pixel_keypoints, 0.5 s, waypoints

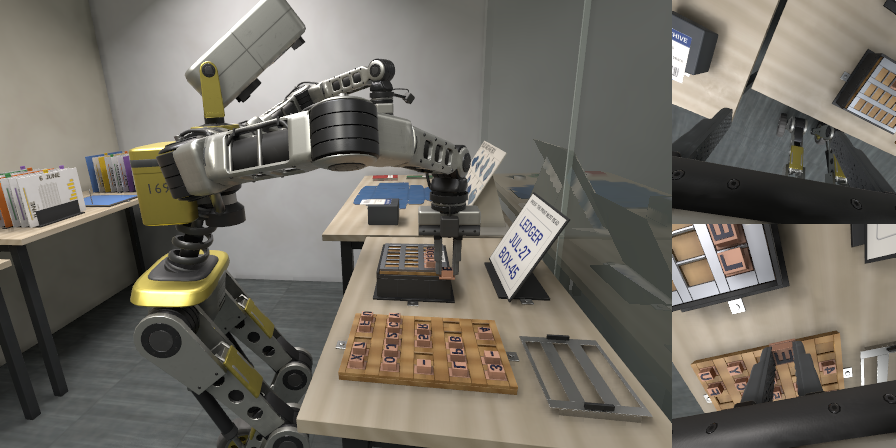R 220 86 777, 6 96 28, 98 0 -20, 21. L 138 -228 1156, 5 96 28, 3 28 -96, 110. Base. Camera 1183, -5 -96 -28

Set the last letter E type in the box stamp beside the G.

R597447676592522666600522672 L545320500 B500500500
